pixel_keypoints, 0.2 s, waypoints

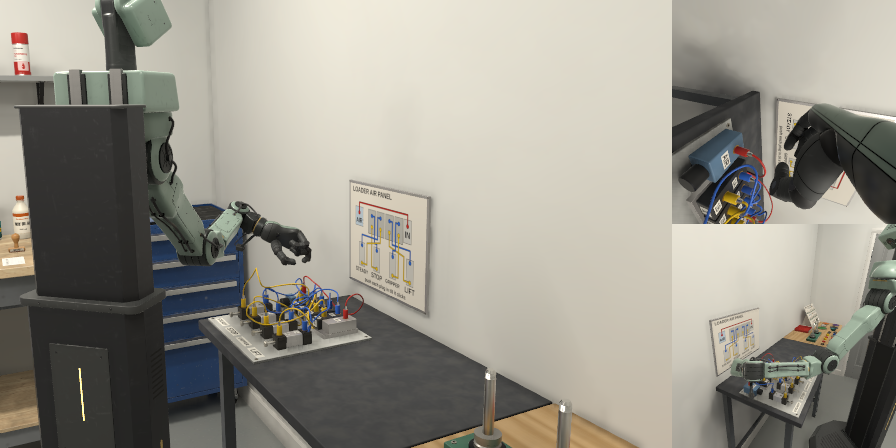R -112 124 2052, 52 67 -53, 78 -12 61, 12, tips 22 34 129, 23 79 131, 8 52 89, -13 49 79. Base. Camera 651, 0 -98 -19

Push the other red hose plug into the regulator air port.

R443497494456538494466534497t500500500i500500500m500500500r500500500 B500500500
